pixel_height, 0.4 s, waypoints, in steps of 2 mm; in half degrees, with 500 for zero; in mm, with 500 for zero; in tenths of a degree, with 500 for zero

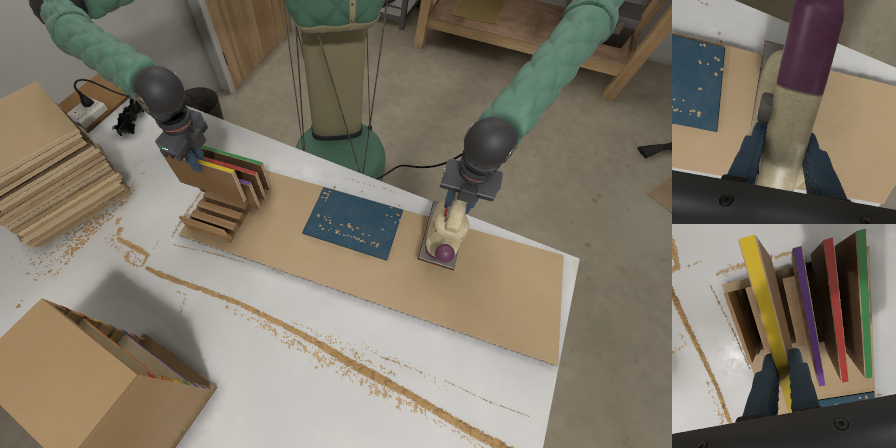R -354 643 540, -1 100 -3, 35 3 94, 11. L 263 678 431, 0 100 0, 94 0 -35, 34. Base. Camera 1669, -3 87 49, 100 3 0

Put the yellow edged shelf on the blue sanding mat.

R220146538462500514489 L457203498500500500490 B500500500
